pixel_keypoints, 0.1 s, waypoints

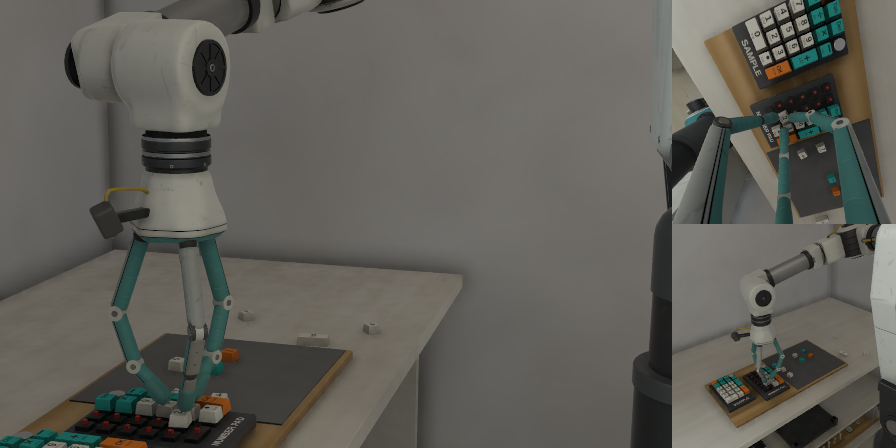R -140 151 959, -1 98 19, -39 -18 90, 17, tips 0 -15 200, 13 7 200, -13 8 200. Base. Camera 399, 1 -98 -20

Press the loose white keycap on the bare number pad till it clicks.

R342554499350760497337737501t500501500i498499500m502499500 B500499500
